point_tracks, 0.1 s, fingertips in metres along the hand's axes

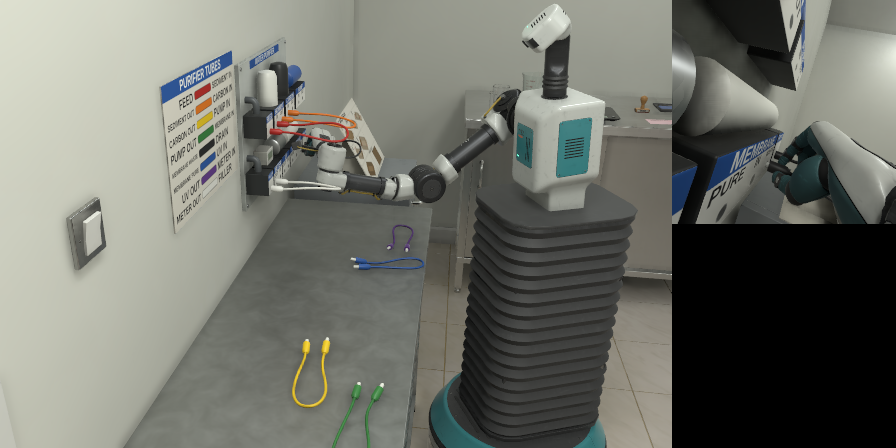R -88 -233 2116, -38 30 88, 10 -93 36, 1, tips 16 37 123, 16 60 125, 7 45 63, -10 43 56, -22 42 51. Base. Camera 1668, 0 -92 -40
0: (320.6, 132.9, 2.010)
1: (306.5, 151.7, 2.112)
2: (307.3, 145.8, 2.119)
3 thumb: (0.016, 0.037, 0.123)
4 index: (0.016, 0.060, 0.125)
5 middle: (0.007, 0.045, 0.063)
6 ring: (-0.010, 0.043, 0.056)
7 little: (-0.022, 0.042, 0.051)
base: (0.000, 0.000, 0.000)

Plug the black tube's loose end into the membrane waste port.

0: (319.7, 133.3, 2.009)
1: (305.7, 152.0, 2.111)
2: (306.4, 146.3, 2.118)
3 thumb: (0.017, 0.046, 0.120)
4 index: (0.018, 0.050, 0.122)
5 middle: (0.006, 0.045, 0.063)
